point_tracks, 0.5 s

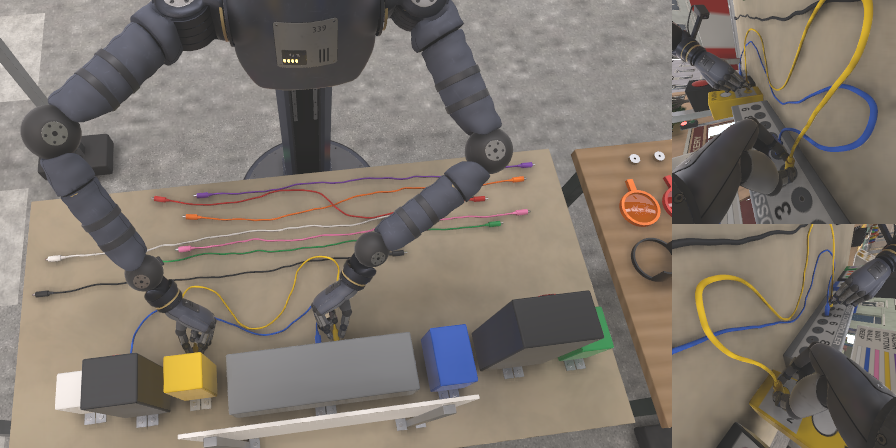R -305 274 1203, -11 93 34, 96 1 28, 2, tips 14 34 124, 17 58 125, 7 45 63, -10 43 56, -22 41 51. L -3 241 1224, 13 94 32, 99 -11 -9, 3, tips 15 -33 124, 16 -57 126, 6 -45 62, -10 -43 56, -22 -42 50. Base. Camera 1274, 2 -39 -92
0: (196.4, 300.1, 1.161)
1: (189.7, 349.0, 1.200)
2: (200.2, 348.5, 1.206)
3: (0.014, 0.034, 0.124)
4: (0.017, 0.058, 0.125)
5: (0.007, 0.045, 0.063)
6: (-0.010, 0.043, 0.056)
7: (-0.022, 0.041, 0.051)
10: (326.3, 283.0, 1.185)
11: (338.7, 331.3, 1.223)
12: (328.6, 332.2, 1.225)
13: (0.015, -0.033, 0.124)
14: (0.016, -0.057, 0.126)
15: (0.006, -0.045, 0.062)
16: (-0.010, -0.043, 0.056)
17: (-0.022, -0.042, 0.050)
base: (0.000, 0.000, 0.000)

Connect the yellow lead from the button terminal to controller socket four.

0: (196.5, 303.3, 1.160)
1: (190.2, 352.1, 1.198)
2: (199.9, 351.6, 1.204)
3: (0.017, 0.053, 0.117)
4: (0.019, 0.039, 0.118)
7: (-0.021, 0.041, 0.051)
10: (327.3, 286.3, 1.184)
11: (339.1, 334.6, 1.222)
12: (330.2, 335.4, 1.223)
13: (0.015, -0.056, 0.116)
14: (0.020, -0.035, 0.117)
16: (-0.010, -0.044, 0.055)
